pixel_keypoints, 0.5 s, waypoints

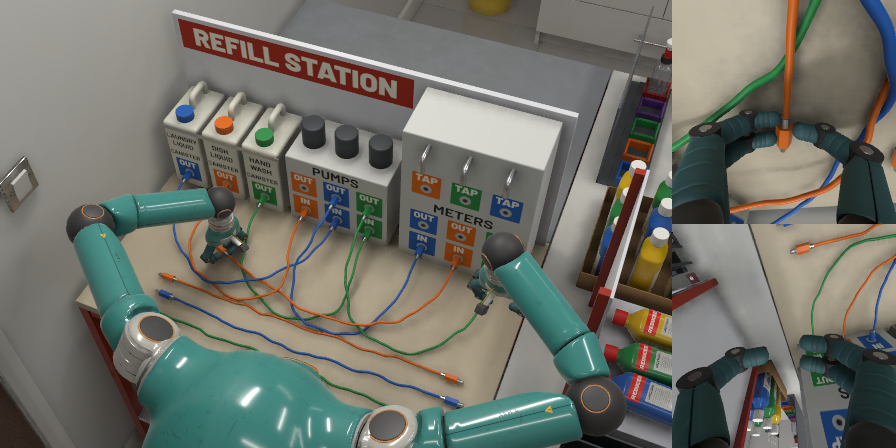R 329 157 1655, 17 46 87, -81 -43 39, 30, tips 0 -24 129, 12 23 131, -12 23 130. L -275 71 2059, -7 51 86, -72 58 -40, 13, tips 0 17 130, 12 -11 131, -12 -14 131. Base. Camera 1623, -3 -64 -77

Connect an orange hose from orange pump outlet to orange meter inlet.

R664580500674624501654609499t500500500i500500499m500501500 L386505500385545501391538499t500480486i500515490m500517490 B500500500
